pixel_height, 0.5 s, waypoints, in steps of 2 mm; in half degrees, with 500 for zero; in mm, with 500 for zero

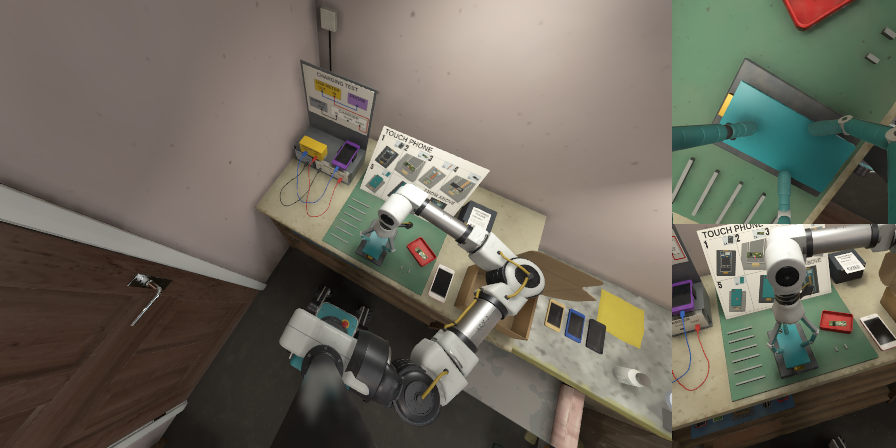R 173 907 280, 0 100 0, -49 0 -87, 64, tips 0 -40 190, 32 19 189, -32 19 189. Camera 1756, 0 93 36, 100 0 0

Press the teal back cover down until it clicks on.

R378237437500501500543t500482512i525513513m475513513
